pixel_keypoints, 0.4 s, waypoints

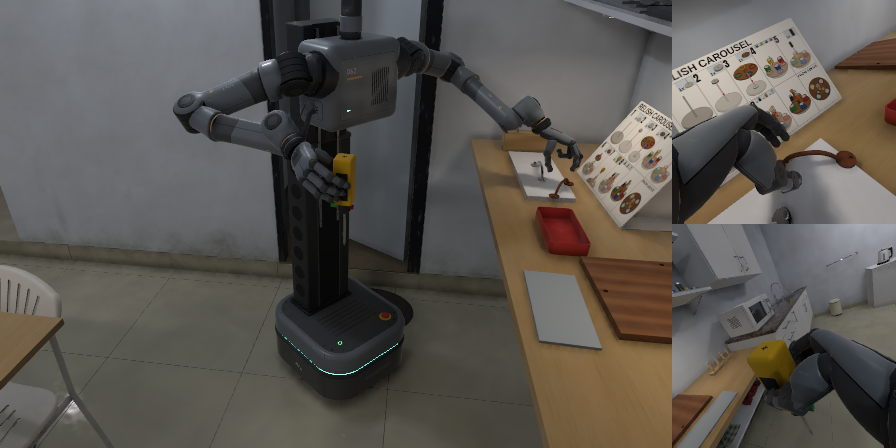R 17 -89 1067, 85 53 5, -21 41 -89, 36, tips 23 18 124, 26 71 125, 6 70 124, -14 68 121. L 734 -185 1606, 8 98 18, -92 0 40, 50, tips 17 -13 124, 26 -79 125, 6 -80 124, -13 -40 66. Base. Camera 702, -1 -88 -48

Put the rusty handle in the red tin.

R460392500508432494505442506t501530492i498483496m500491497r500495498 L726364491712422490740419484t500499500i500499500m500499500r500500501 B500500500
